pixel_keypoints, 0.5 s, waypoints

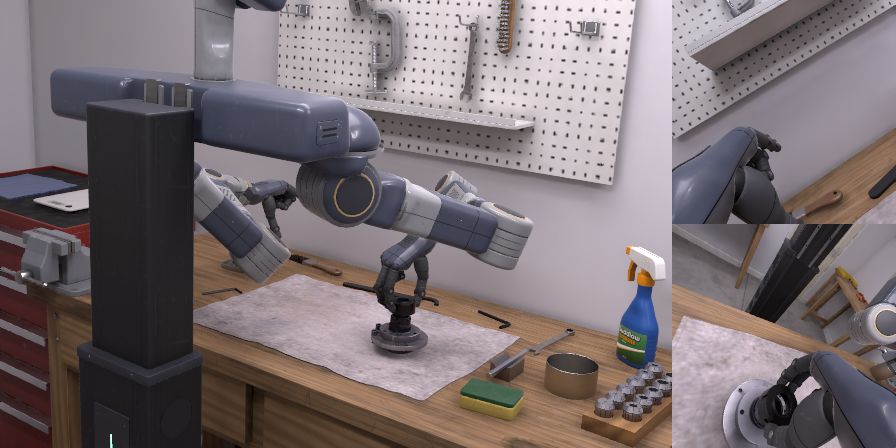R 130 151 1696, -4 97 25, -89 8 -46, 43, tips 16 18 124, 23 76 125, 6 75 125, -10 43 56, -22 42 51. L -103 -16 2045, 49 69 53, -58 71 -40, 69, tips 15 10 123, 15 -104 124, 6 -43 75, -10 -41 67, -21 -39 59. Base. Camera 677, 4 -97 -26

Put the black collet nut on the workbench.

R584522494592611489568611500t501520496i499489498m500490497r500500500l500500500 L428433500443510499468467501t500500500i500500500m500500500l500500500 B500500500
